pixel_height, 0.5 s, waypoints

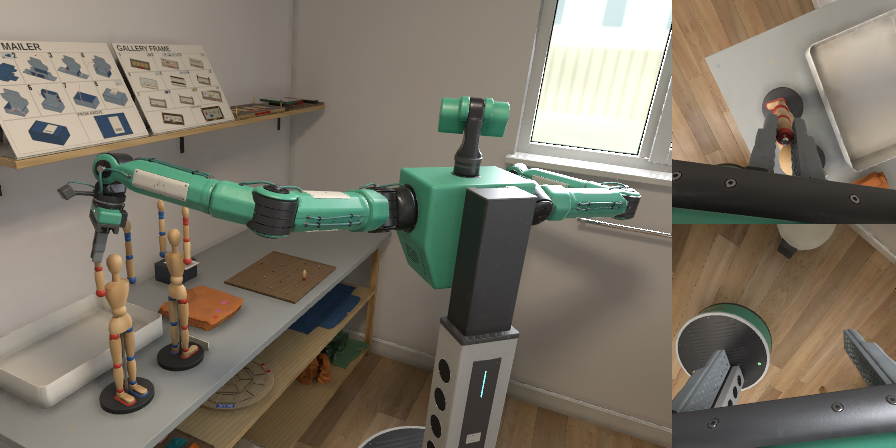R 712 646 1876, 0 100 0, 95 0 30, 110. L -524 500 1077, -23 96 -15, -52 1 85, 14. Base. Camera 927, 2 34 94, 100 -6 0

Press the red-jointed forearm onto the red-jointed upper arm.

R506224280500500500500 L096254427499500501515 B500500500
